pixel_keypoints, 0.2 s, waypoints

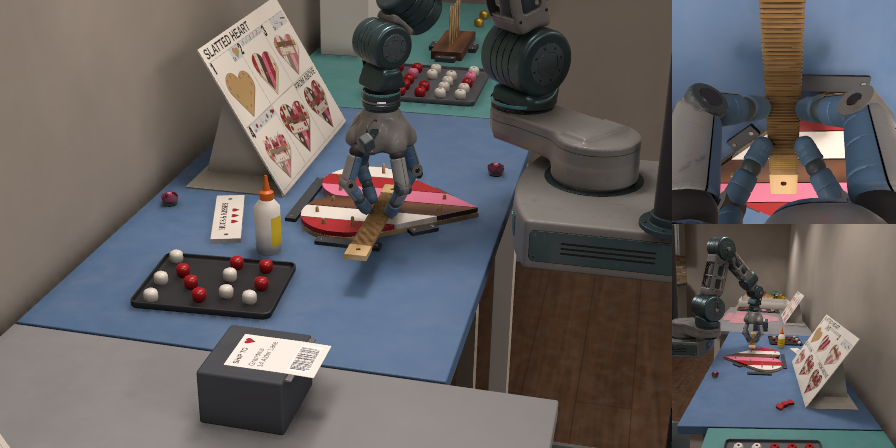R 72 -37 1792, 1 91 41, -50 -35 79, 39, tips 0 -30 156, 28 0 156, 0 28 156, -30 0 156. Base. Camera 783, -1 -91 -41

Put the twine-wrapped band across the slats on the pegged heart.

R540337532547446535533433528t500512494i480500490m500480490r522500490 B500500500
